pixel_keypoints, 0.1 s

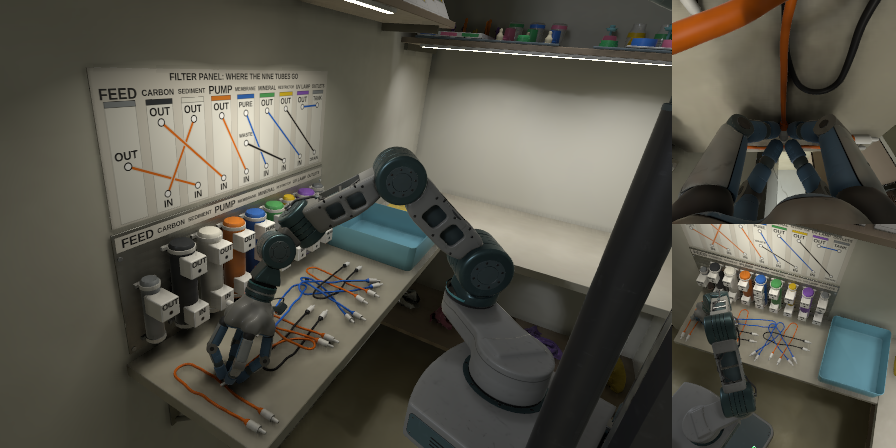R -209 296 781, -34 94 -2, 28 8 -96, 15, tips 0 -19 156, 18 0 156, 0 15 156, -15 0 156. Base. Camera 1472, 8 -91 -40

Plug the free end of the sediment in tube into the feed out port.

R415637500395718492395725510t500534475i452500456m500455457r545500457 B500500500
